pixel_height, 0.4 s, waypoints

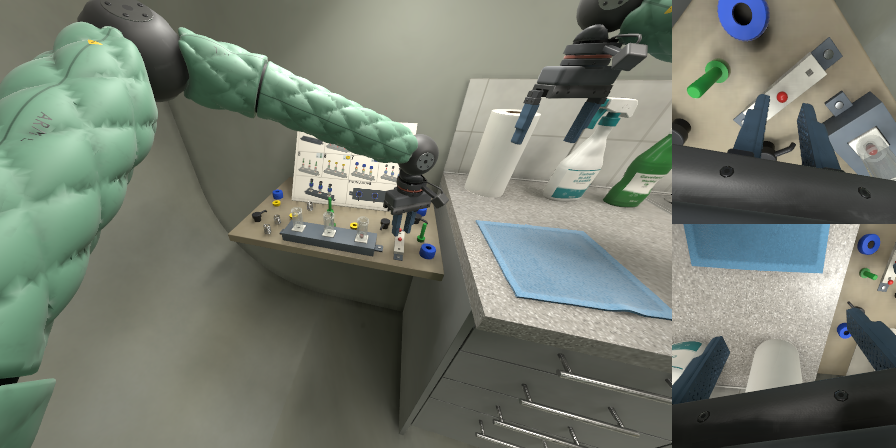R 437 126 486, 0 100 0, -100 0 -8, 110. L 180 375 497, 0 100 0, -94 0 -34, 28. Camera 427, 0 58 81, 100 0 0

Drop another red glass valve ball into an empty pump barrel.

R545136302500500500500 L399235028500500500500
